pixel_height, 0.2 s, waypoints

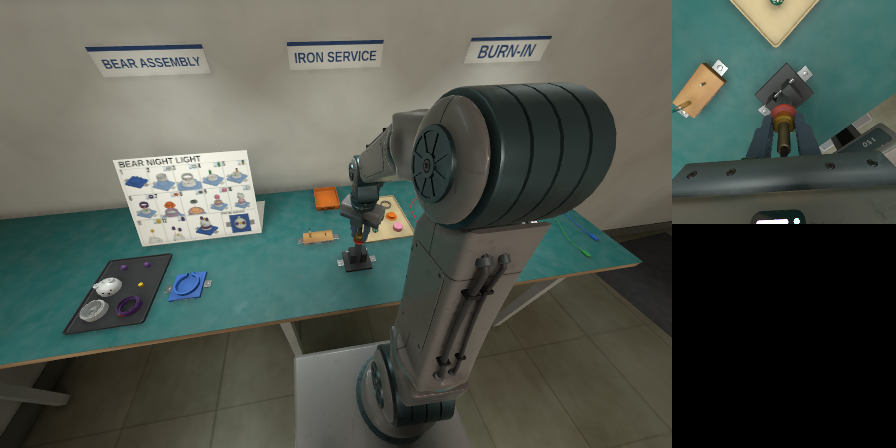R 71 506 444, 0 100 0, 87 0 -49, 25. Camera 642, 0 72 70, 100 0 0

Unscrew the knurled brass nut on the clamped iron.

R359234136500497500475
